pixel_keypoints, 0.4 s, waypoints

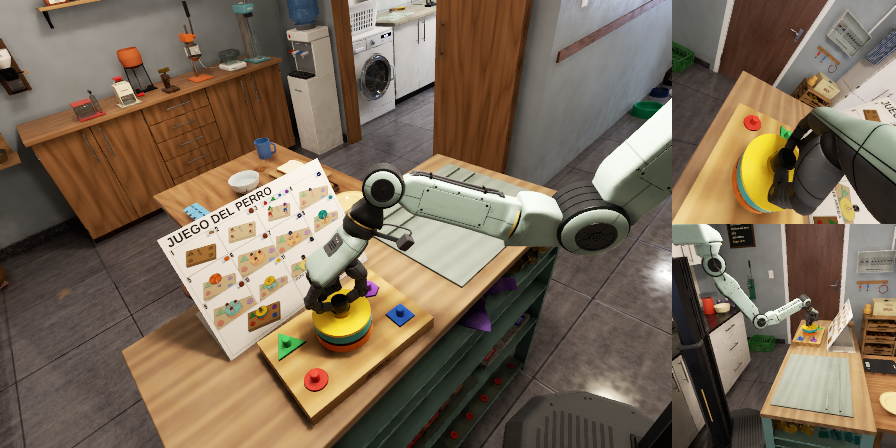R 7 163 755, 14 79 59, -92 32 -22, 15, tips 23 32 128, 23 80 130, 8 53 77, -13 51 68. Base. Camera 1590, -13 -79 -59

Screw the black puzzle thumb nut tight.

R495554501508619493499619508t500506498i501492498m500500499r500500500 B500500500
